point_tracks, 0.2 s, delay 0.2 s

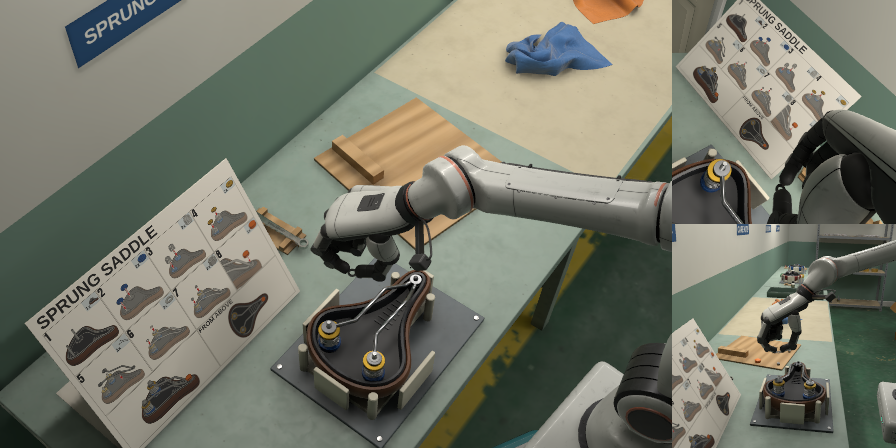R 27 79 1340, -4 63 78, -94 -29 19, 0, tips 24 51 154, 26 80 157, 9 63 92, -14 60 83, -31 58 75. Base. Camera 1256, -1 -63 -77
0: (355.6, 225.7, 1.246)
1: (357.0, 272.7, 1.338)
2: (345.6, 269.0, 1.342)
3: (0.024, 0.051, 0.154)
4: (0.026, 0.080, 0.157)
5: (0.009, 0.063, 0.092)
6: (-0.014, 0.060, 0.083)
7: (-0.031, 0.058, 0.075)
base: (0.000, 0.000, 0.000)

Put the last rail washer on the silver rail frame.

0: (342.9, 249.2, 1.224)
1: (344.5, 295.4, 1.316)
2: (334.2, 289.5, 1.322)
3: (0.025, 0.054, 0.153)
4: (0.026, 0.077, 0.155)
7: (-0.030, 0.058, 0.074)
